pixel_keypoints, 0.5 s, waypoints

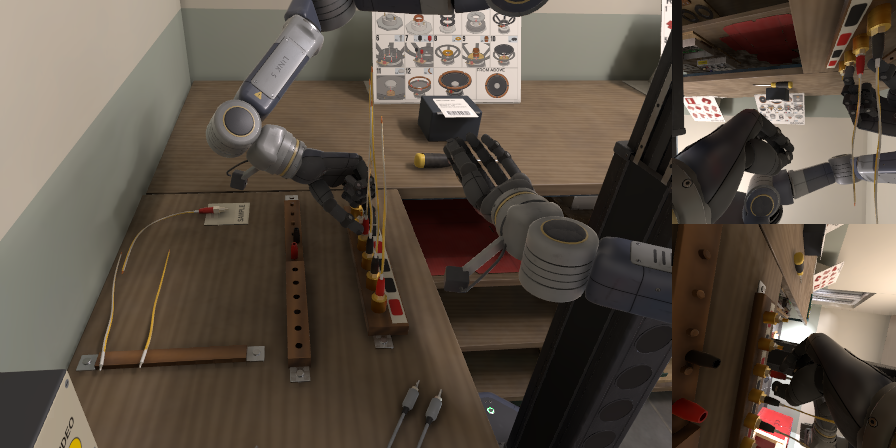R 42 -4 774, 58 81 -8, 65 -40 65, 8, tips 15 30 125, 15 63 125, 6 43 72, -10 40 66, -22 39 57. L 163 -103 695, -44 -82 37, -37 -21 -91, 0, tips 15 -41 123, 22 -51 126, 4 -50 125, -12 -51 122, -27 -53 109. Base. Camera 493, 3 -83 -56

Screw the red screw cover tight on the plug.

R467420454525503494528489500t500500500i500500500m500500502r500500500l500500502 L665495498616384499619392499t501497500i499503499m499501500r500500500l500500500 B500500500
